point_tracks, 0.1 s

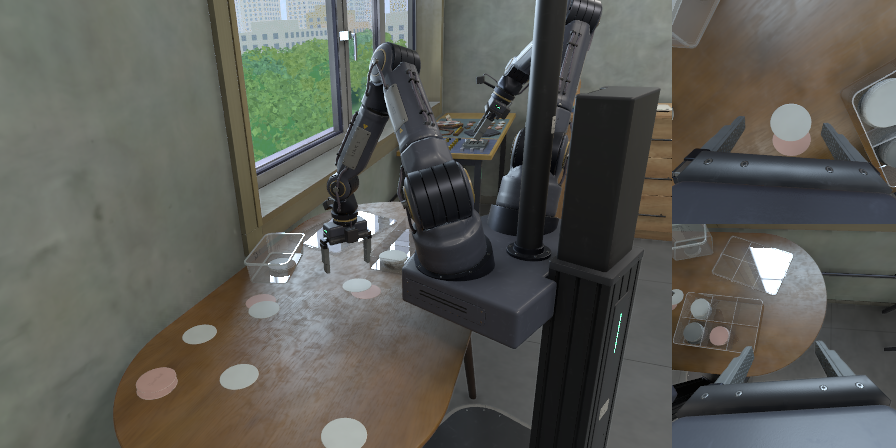R 463 -296 1576, -44 78 45, 26 -37 89, 88. L 31 106 1312, 6 93 37, 91 -21 37, 110. Base. Camera 1398, -6 -93 -37
0: (498.7, 99.4, 1.522)
1: (477.0, 135.7, 1.528)
2: (476.8, 128.9, 1.625)
10: (344.1, 220.9, 1.267)
11: (367.4, 256.3, 1.336)
12: (324.5, 267.6, 1.287)
base: (0.000, 0.000, 0.000)

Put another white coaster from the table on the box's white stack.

0: (498.7, 99.5, 1.522)
1: (476.9, 135.8, 1.528)
2: (476.8, 128.9, 1.625)
10: (350.9, 228.9, 1.264)
11: (374.6, 264.3, 1.330)
12: (331.1, 275.4, 1.286)
